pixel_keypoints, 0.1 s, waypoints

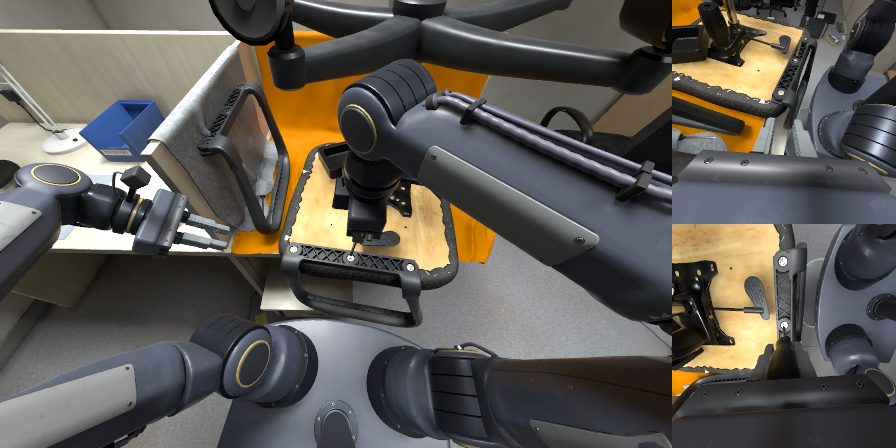R 41 8 400, -2 49 87, -10 86 -49, 27. L -231 27 449, 76 31 58, 11 81 -58, 26. Base. Head 9 54. Camera 571, 0 -58 -81

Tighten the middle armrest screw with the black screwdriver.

R531444504521499487520514520 L310490499 B500500500 E500500
